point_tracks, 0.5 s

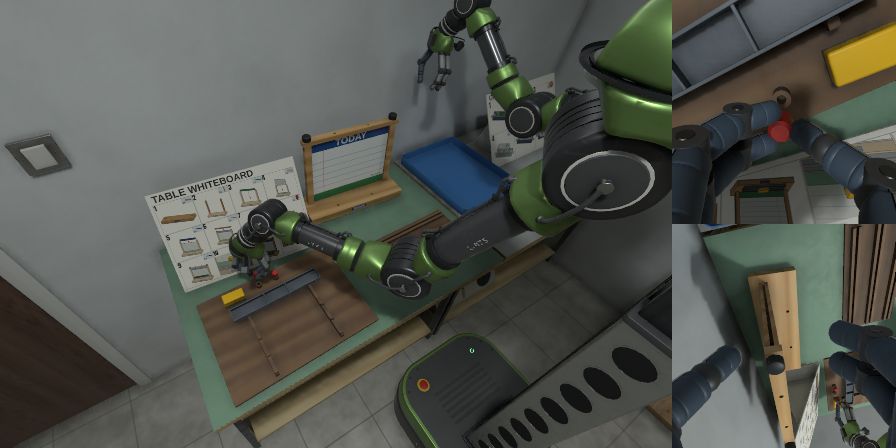R 295 -455 1074, -18 81 55, 44 57 -70, 59, tips 0 -38 145, 12 38 146, -12 38 146. L -232 137 954, -1 68 73, -100 0 -2, 6, tips 0 12 144, 12 -11 146, -12 -10 146. Base. Camera 874, 1 -68 -73
0: (440.6, 39.0, 1.008)
1: (419.6, 77.5, 1.102)
2: (435.1, 84.3, 1.047)
3: (0.000, -0.038, 0.145)
4: (0.012, 0.038, 0.146)
5: (-0.012, 0.038, 0.146)
10: (245.6, 244.5, 0.866)
11: (248.9, 271.3, 0.954)
12: (258.0, 271.2, 0.954)
13: (0.000, 0.012, 0.144)
14: (0.012, -0.011, 0.146)
15: (-0.012, -0.010, 0.146)
base: (0.000, 0.000, 0.000)

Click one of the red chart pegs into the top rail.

0: (440.5, 39.0, 1.008)
1: (419.4, 77.4, 1.102)
2: (435.1, 84.4, 1.047)
3: (0.000, -0.039, 0.145)
10: (250.0, 235.4, 0.868)
11: (254.2, 263.0, 0.956)
12: (261.2, 263.0, 0.956)
13: (0.000, 0.006, 0.142)
14: (0.012, -0.004, 0.144)
15: (-0.012, -0.004, 0.144)
